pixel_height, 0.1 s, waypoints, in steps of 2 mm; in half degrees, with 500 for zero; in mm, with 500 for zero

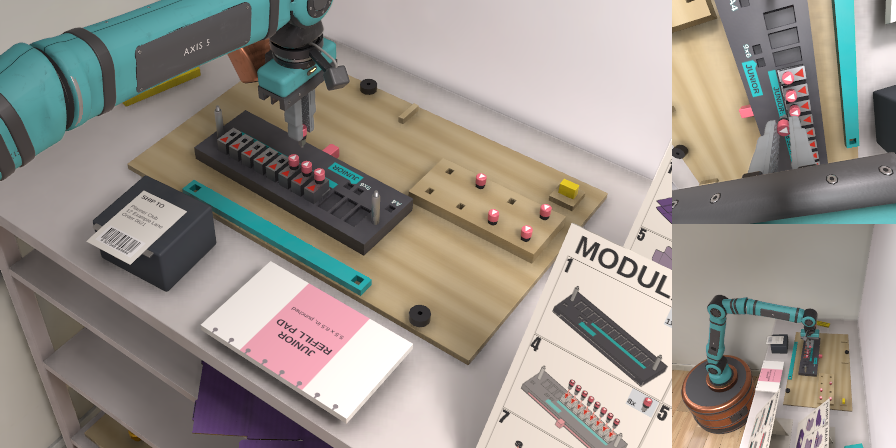R -55 878 1061, 1 100 0, -62 1 -78, 14. Camera 1820, -1 71 70, 100 1 0

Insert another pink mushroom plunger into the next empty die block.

R278131463500497501495
